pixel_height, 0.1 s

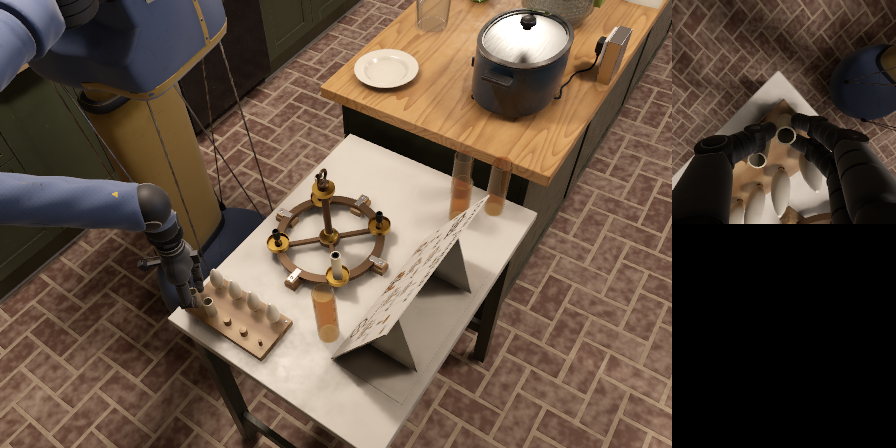R -427 1190 797, 0 100 0, -14 0 99, 17, tips 0 -21 176, 15 18 178, -15 18 178. Base. Camera 1255, -5 77 64, 100 7 0

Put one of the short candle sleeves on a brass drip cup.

R191293066500500500485t500501500i500498500m500498500 B500500500
